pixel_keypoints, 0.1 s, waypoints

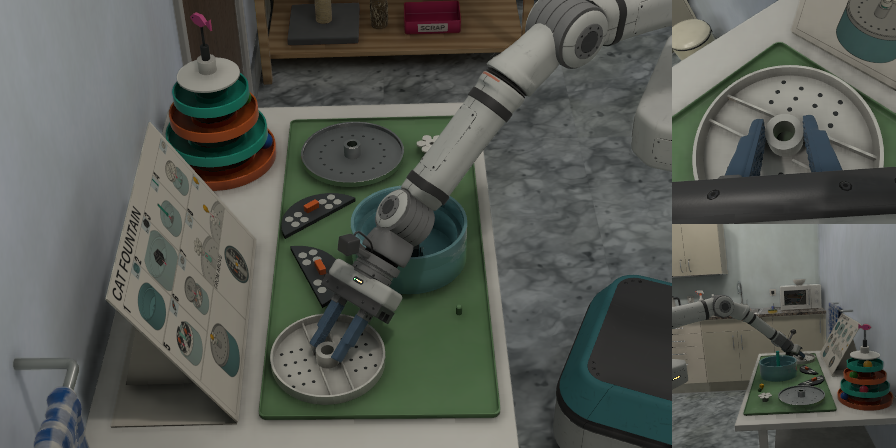R -10 183 1673, -51 86 -5, -73 -40 55, 34. Camera 1241, -5 -77 -64

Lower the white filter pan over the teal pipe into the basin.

R533578500497685505487675494
